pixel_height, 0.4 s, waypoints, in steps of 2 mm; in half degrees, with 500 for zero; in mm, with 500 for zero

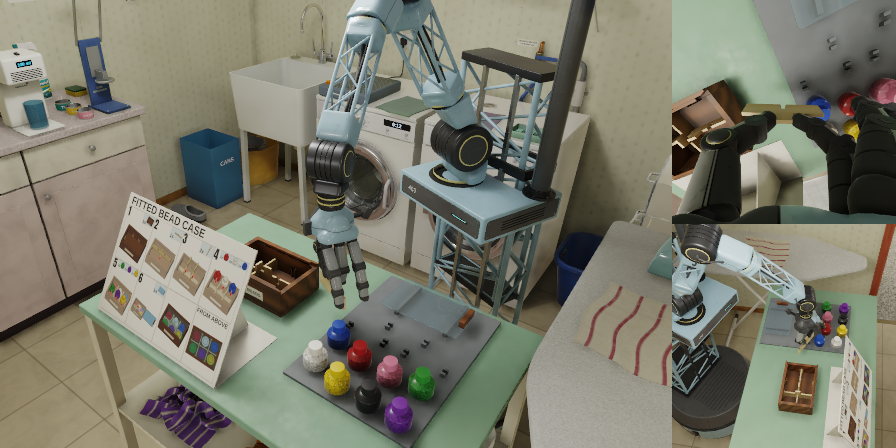R -1 715 986, 2 100 -5, 45 -5 -89, 19, tips 0 -22 176, 30 96 176, 0 20 178, -30 97 176. Camera 1670, 1 51 86, 100 -1 0

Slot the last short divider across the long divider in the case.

R310258485500534500485t500506498i500499501m500490497r500497501
